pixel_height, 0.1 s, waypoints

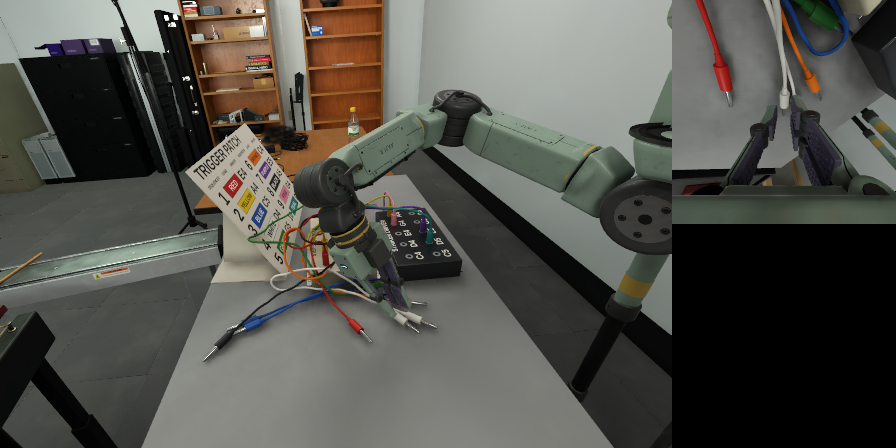R 76 397 414, 43 90 -9, 70 -27 66, 17. Base. Camera 447, -3 49 87, 100 6 0

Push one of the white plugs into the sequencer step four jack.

R392306035502501503500 B500500500
